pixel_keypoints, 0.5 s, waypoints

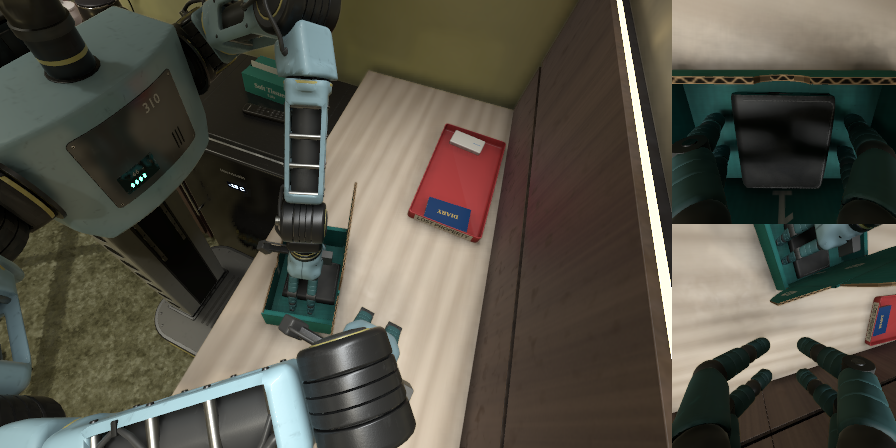R 36 173 432, 11 28 95, 46 -86 20, 25, tips 19 -21 131, 19 21 131, -19 21 131, -19 -21 131. L -60 115 702, -4 54 84, 15 -83 53, 112, tips 19 66 131, 19 -66 131, -19 -66 131, -19 66 131. Base. Camera 1534, 4 -54 -84

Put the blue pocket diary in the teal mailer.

R523711500520715501533671499t500501501i500500501m500500500r500500500 L466501401476507420461594411t500500500i500500500m500499500r500500500 B500500500
